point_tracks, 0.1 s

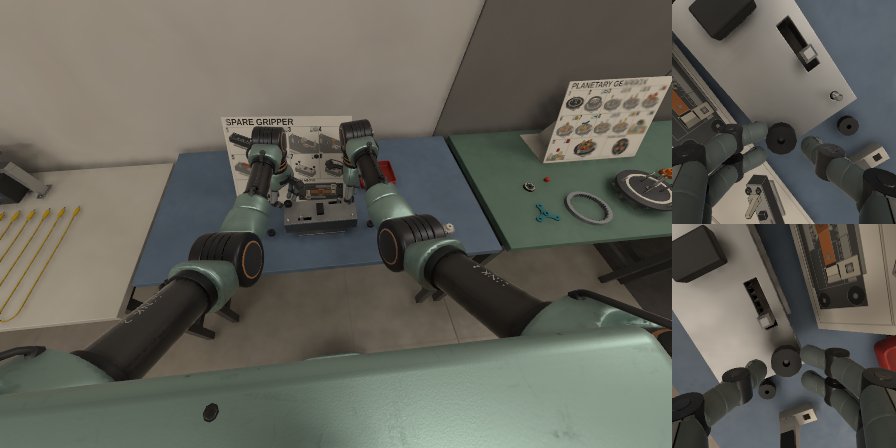R 49 -95 805, 0 54 84, 26 -81 53, 27, tips 0 -23 145, 12 21 147, -12 21 146. L -162 -76 794, 1 54 84, -57 69 -44, 27, tips 0 22 146, 12 -21 147, -12 -22 147. Base. Camera 1530, 0 -54 -84
0: (351.7, 167.9, 0.704)
1: (348.0, 199.8, 0.793)
2: (351.2, 189.3, 0.817)
3: (0.000, -0.023, 0.145)
4: (0.012, 0.021, 0.147)
5: (-0.012, 0.021, 0.146)
10: (278.2, 173.5, 0.693)
11: (280.9, 204.4, 0.783)
12: (290.3, 195.1, 0.804)
13: (0.000, 0.022, 0.146)
14: (0.012, -0.021, 0.147)
15: (-0.012, -0.022, 0.147)
base: (0.000, 0.000, 0.000)

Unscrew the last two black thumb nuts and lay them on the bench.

0: (351.3, 167.8, 0.705)
1: (344.5, 198.4, 0.796)
2: (353.9, 190.5, 0.815)
3: (0.000, -0.022, 0.146)
10: (278.3, 173.1, 0.694)
11: (278.6, 201.9, 0.789)
12: (292.1, 196.9, 0.800)
15: (-0.012, -0.021, 0.147)
